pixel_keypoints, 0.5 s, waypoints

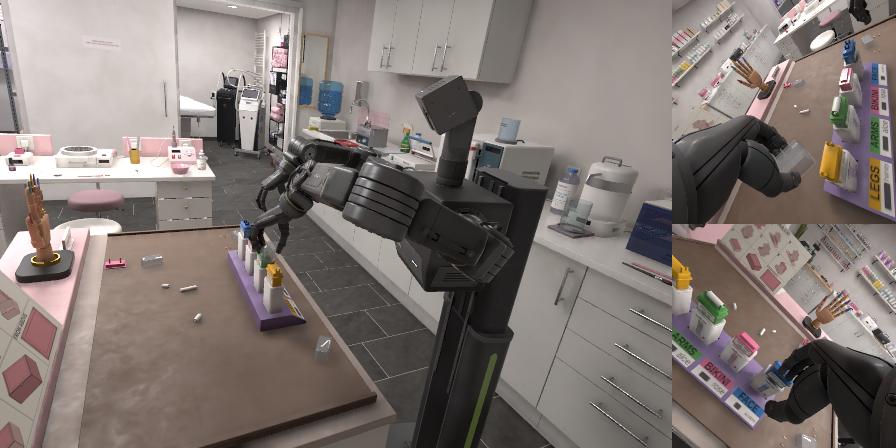R -197 -50 1210, -10 93 35, -87 10 -49, 35, tips 13 15 104, 18 63 105, 3 63 105, -10 64 103, -23 66 91. L -150 55 909, -9 93 35, 96 18 -21, 24, tips 13 -21 104, 18 -58 105, 3 -58 105, -11 -57 102, -23 -55 92. Base. Camera 1452, 10 -93 -35

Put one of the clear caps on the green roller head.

R437417500443473498428475502t500500500m500500500r500500500l500500501 L431444588435512592424512576t498484496i500510497m501504499r501504499l500500500 B500500500
